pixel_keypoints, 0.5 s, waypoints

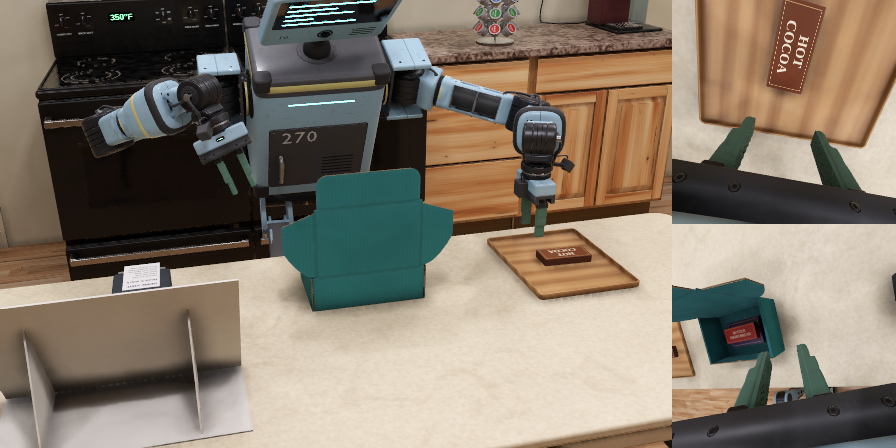R -196 -82 1584, 40 90 19, -91 41 -2, 31. L 451 3 1734, 3 91 40, 17 39 -90, 65. Base. Camera 1559, -3 -91 -40

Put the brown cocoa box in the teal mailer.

R382363500 L732427513735510513719490512 B500500500
